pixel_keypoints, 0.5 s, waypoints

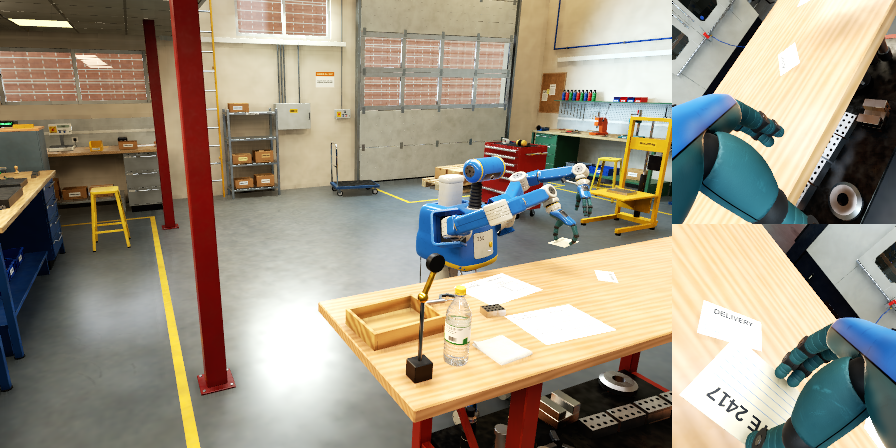R 1024 71 2095, 1 96 27, 61 21 -77, 57, tips 15 9 125, 21 79 125, 4 82 126. L 1295 -68 2465, 0 96 28, 5 -28 96, 96, tips 15 12 123, 21 -106 124, 4 -106 125. Base. Camera 798, 0 -96 -28

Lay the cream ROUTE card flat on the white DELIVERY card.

R729484501718519498732524503t501513499i500492499m500496500 L746446501738475500748484500 B504501500
